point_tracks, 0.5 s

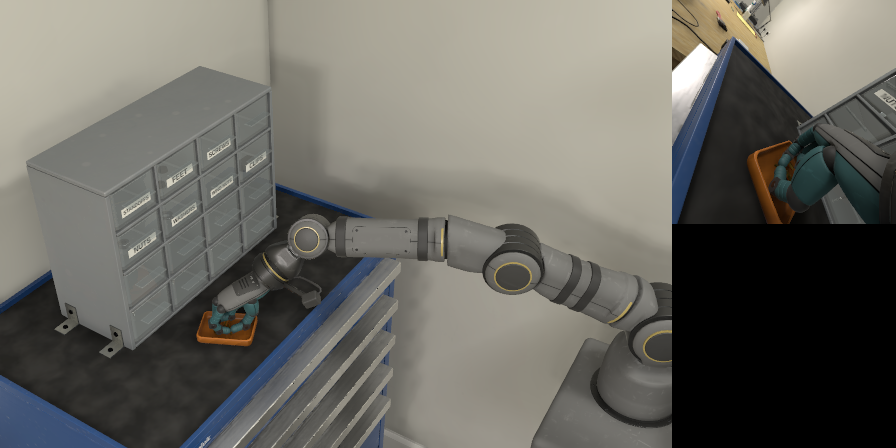R -176 177 1336, -24 78 58, -91 3 -42, 0, tips 15 31 90, 16 44 92, 6 38 54. Camera 922, 1 -82 -58
0: (239.8, 276.8, 1.266)
1: (233.0, 330.9, 1.340)
2: (221.3, 332.0, 1.331)
3: (0.015, 0.031, 0.090)
4: (0.016, 0.044, 0.092)
5: (0.006, 0.038, 0.054)

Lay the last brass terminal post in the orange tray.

0: (240.0, 264.3, 1.253)
1: (235.4, 319.5, 1.328)
2: (219.2, 320.9, 1.317)
3: (0.014, 0.022, 0.091)
4: (0.015, 0.054, 0.092)
5: (0.006, 0.037, 0.059)
